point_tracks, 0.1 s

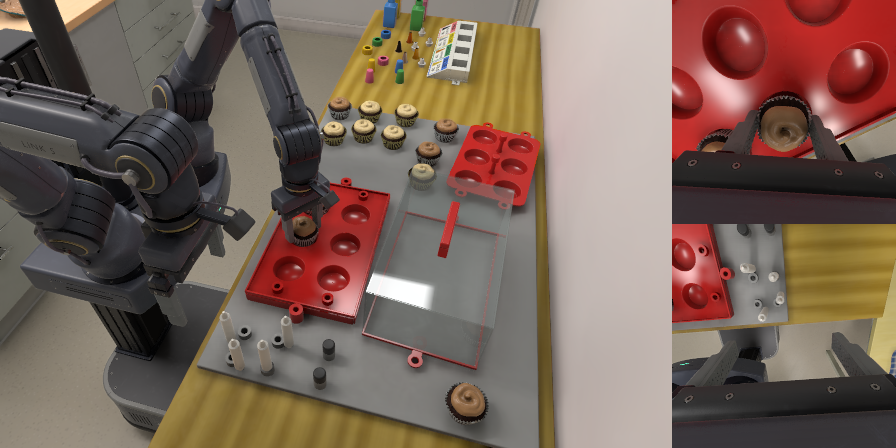R -189 78 667, 0 69 72, -26 70 -67, 110. L -69 10 1025, 0 69 72, -80 43 -42, 59. Base. Camera 800, 0 -69 -72
0: (177.2, 219.1, 0.580)
1: (217.3, 245.6, 0.710)
2: (174.5, 319.5, 0.623)
10: (299.5, 185.1, 0.938)
11: (286.7, 236.1, 1.008)
12: (317.4, 219.8, 1.041)
base: (0.000, 0.000, 0.000)

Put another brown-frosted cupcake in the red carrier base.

0: (176.9, 219.1, 0.580)
1: (217.1, 245.7, 0.710)
2: (174.3, 319.5, 0.623)
10: (299.6, 187.3, 0.942)
11: (283.5, 239.7, 1.009)
12: (320.4, 220.0, 1.048)
